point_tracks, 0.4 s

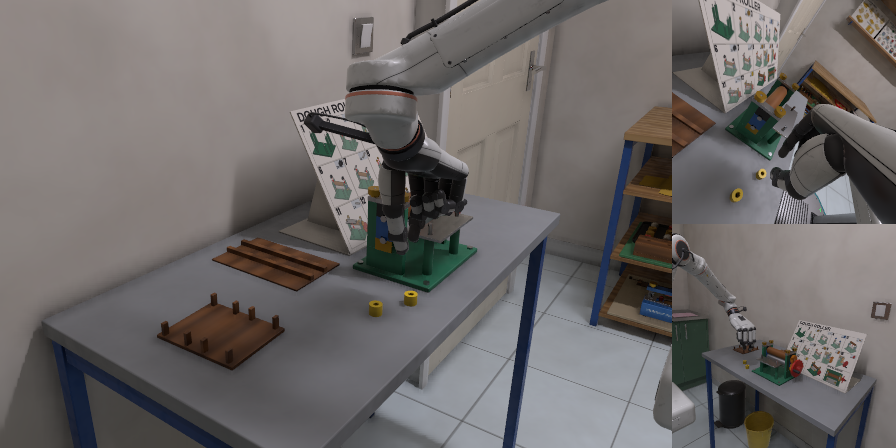R 117 20 939, 3 90 43, 54 -37 75, 10, tips 22 42 175, 23 85 176, 9 62 104, -14 57 92, -30 56 83. Base. Camera 496, 1 -93 -38
0: (410.5, 164.0, 0.888)
1: (404.3, 239.1, 0.928)
2: (412.6, 231.8, 0.950)
3: (0.022, 0.042, 0.175)
4: (0.023, 0.085, 0.176)
5: (0.009, 0.062, 0.104)
6: (-0.014, 0.057, 0.092)
7: (-0.030, 0.056, 0.083)
base: (0.000, 0.000, 0.000)

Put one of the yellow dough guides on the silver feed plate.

0: (405.5, 172.4, 0.880)
1: (398.6, 248.7, 0.917)
2: (408.5, 239.8, 0.944)
3: (0.021, 0.040, 0.177)
4: (0.021, 0.093, 0.178)
5: (0.009, 0.062, 0.106)
6: (-0.014, 0.057, 0.094)
7: (-0.030, 0.055, 0.085)
